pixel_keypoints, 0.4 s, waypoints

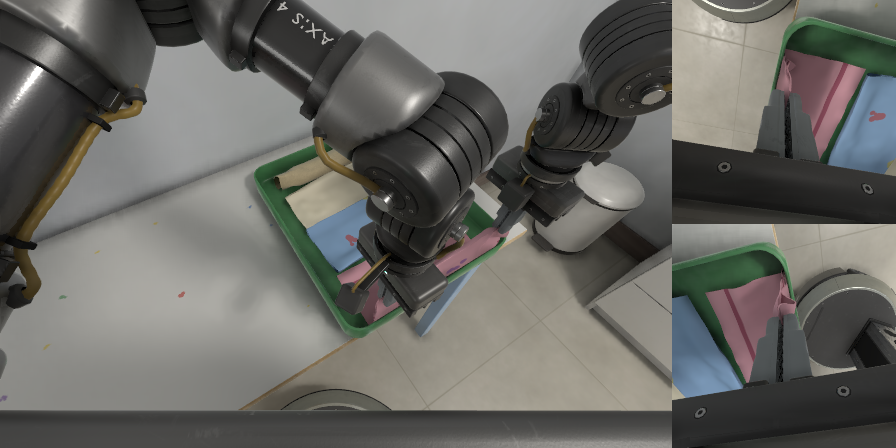R 278 0 539, 0 58 82, 52 70 -49, 2. L 75 102 467, 0 57 82, -52 -70 49, 2. Base. Head 0 55. Camera 565, 0 -57 -82

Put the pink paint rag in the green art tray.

R637397678618470633629482625 L515487714514556654523571646 B500500500
